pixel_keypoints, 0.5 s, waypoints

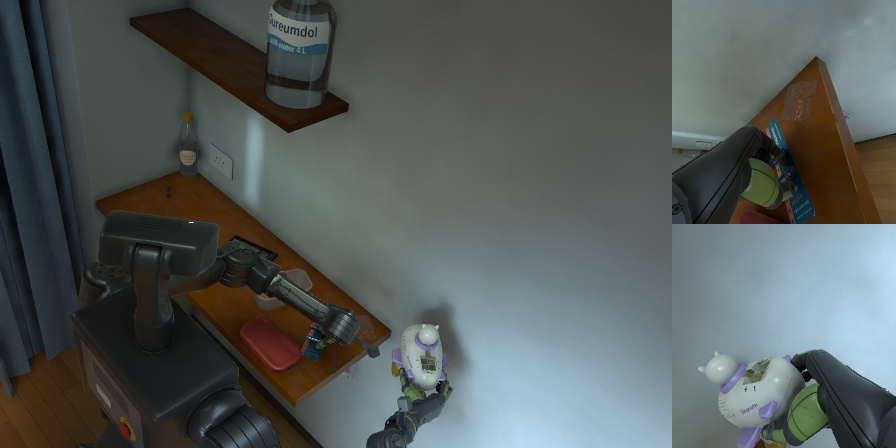R 198 347 1414, -5 -54 84, 99 11 13, 73, tips 16 3 125, 21 92 126, 4 90 125, -12 85 121, -28 104 102. L -37 306 1625, -49 60 63, -31 56 -77, 11, tips 15 -29 125, 15 -65 126, 7 -44 74, -10 -40 66, -22 -39 60. Base. Camera 1271, 14 -77 -62

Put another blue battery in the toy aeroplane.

R594785500568720501600724500t506554486i499463495m500480497r500500500l500501499 L508638501483676503486667499t500495500i501505500m500500500r500500500l500500500 B500500500
